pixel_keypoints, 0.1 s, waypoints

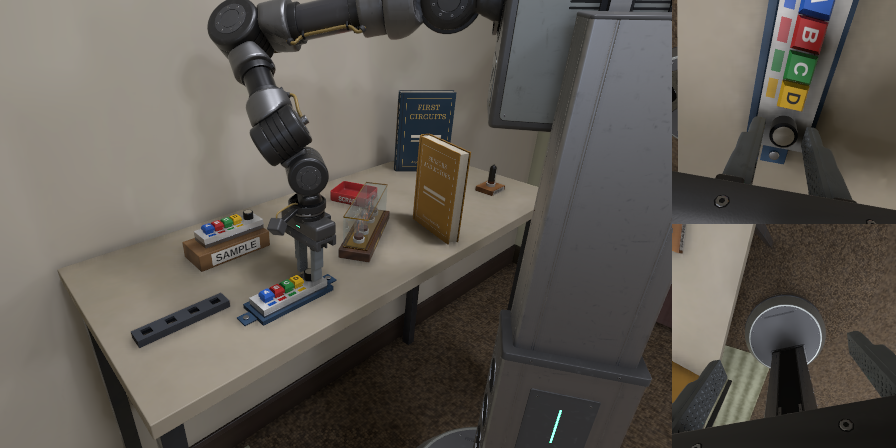R 599 -247 1039, 0 89 46, 96 13 -24, 110. L -53 91 901, 0 89 46, -66 -35 67, 34. Camera 541, 0 -89 -46

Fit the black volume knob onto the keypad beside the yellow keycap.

R773256500 L468460476458532486482556467
